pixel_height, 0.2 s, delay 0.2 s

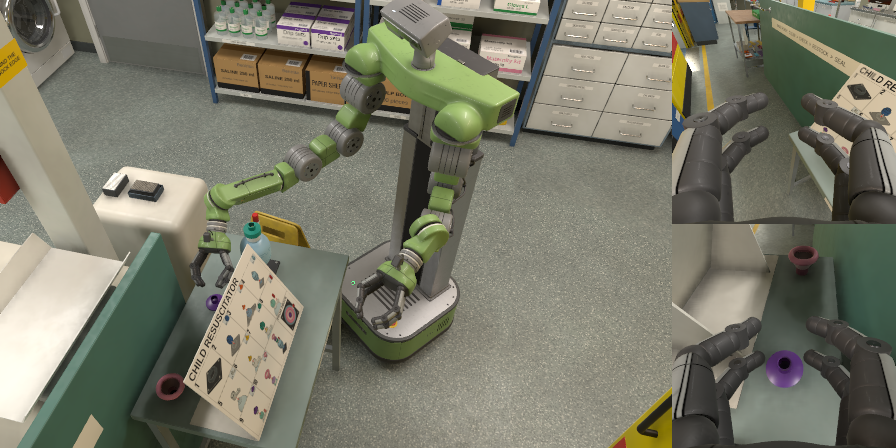R -362 1268 921, -7 52 -85, -100 0 8, 40, tips 19 -28 147, 18 28 147, -18 28 146, -18 -28 146. L 79 1034 658, -60 27 -75, -78 0 62, 29, tips 19 23 146, 18 -22 146, -18 -23 146, -18 23 147. Base. Camera 1392, 0 74 67, 100 0 0

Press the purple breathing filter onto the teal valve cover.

R211291088499499500497t500503500i500497500m500498500r500502500 L368315358500500500501t500499500i500500500m500500500r500500500 B500500500
